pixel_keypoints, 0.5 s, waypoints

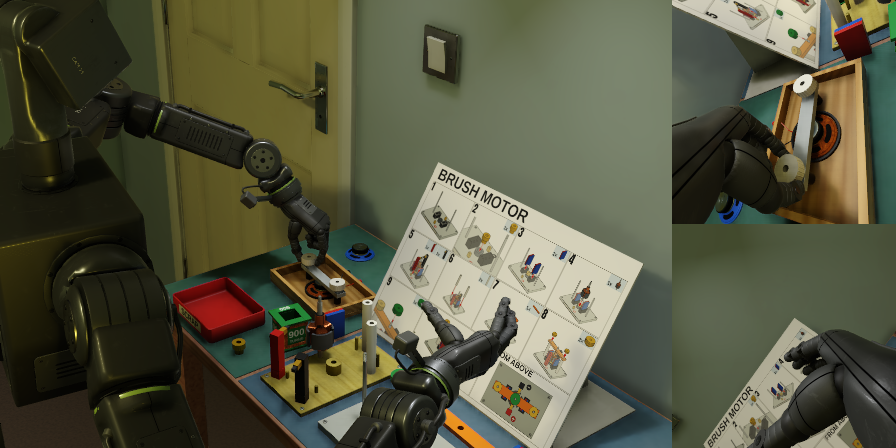R 165 105 1196, -2 -59 81, 100 -1 1, 81, tips 13 -10 103, 18 89 104, 3 90 105, -11 90 102, -24 88 86. L -49 63 1716, -3 88 47, -94 -19 29, 10, tips 12 -24 104, 14 -56 105, 6 -36 60, -8 -34 53, -18 -33 48. Base. Camera 884, 0 -89 -45

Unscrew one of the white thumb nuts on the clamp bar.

R642723500589622500668621500 L471462500468553493476548505t502484495i502517494m500500495r499500498l500500497 B500500500
